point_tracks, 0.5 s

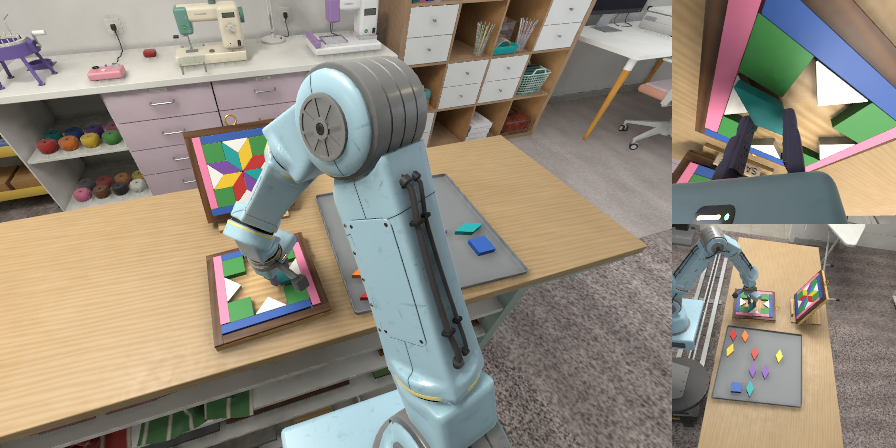R -134 123 709, 6 62 78, -42 73 -54, 33. Base. Head -17 45. Camera 1506, 0 -71 -71
0: (262.0, 248.2, 0.615)
1: (281.1, 268.6, 0.723)
2: (268.5, 288.2, 0.694)
base: (0.000, 0.000, 0.000)
head: (-0.297, 0.784)

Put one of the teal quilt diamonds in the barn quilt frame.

0: (264.4, 253.2, 0.624)
1: (281.8, 274.3, 0.730)
2: (271.7, 290.3, 0.706)
